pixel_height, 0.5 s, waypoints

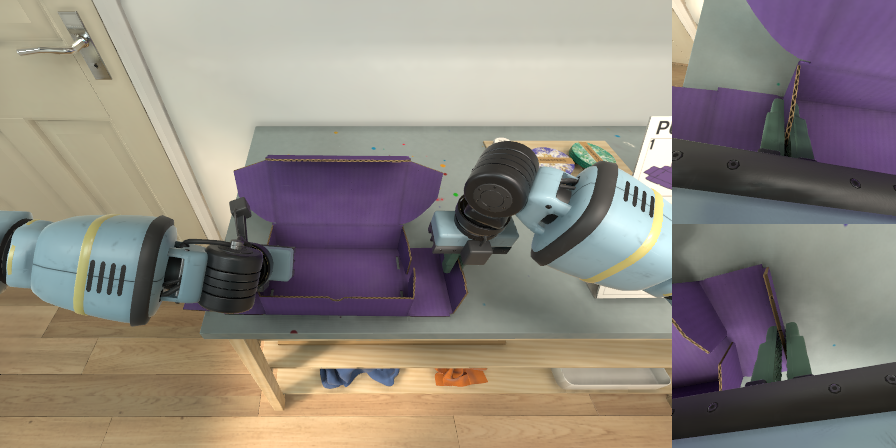R 200 479 313, 0 100 6, 100 0 -1, 7. L -117 503 358, 6 72 69, 100 0 -9, 3. Base. Head 0 50. Camera 527, 0 76 65, 100 0 0

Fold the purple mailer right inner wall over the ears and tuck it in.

R452263051500500500496 L273252021500501500501 B500500500
